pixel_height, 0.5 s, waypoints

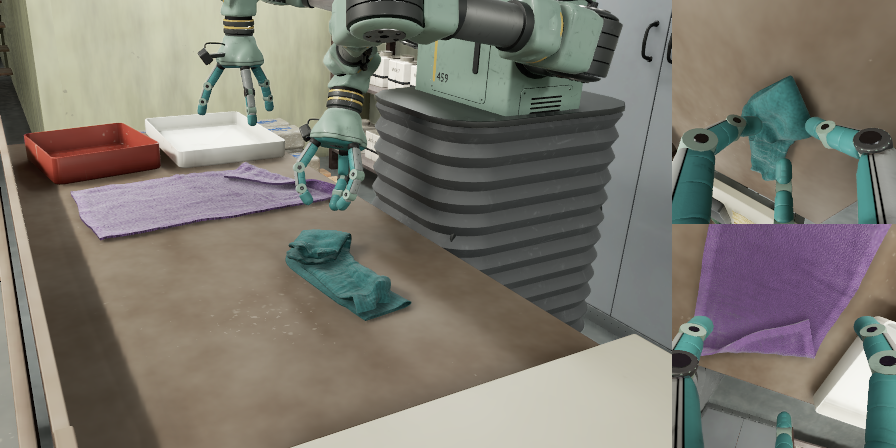R -185 282 1317, 0 100 -1, -38 1 93, 142, tips 0 -83 146, 71 41 147, -71 41 146. L -4 362 1016, -14 91 -40, 31 42 85, 50, tips 0 33 146, 29 -16 146, -28 -17 147. Base. Camera 440, 1 37 93, 100 -2 0

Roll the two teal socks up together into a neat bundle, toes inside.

R240110158t500500501i500500500m500500500 L326230025500496500500t500500500i500499500m500500499 B500500500
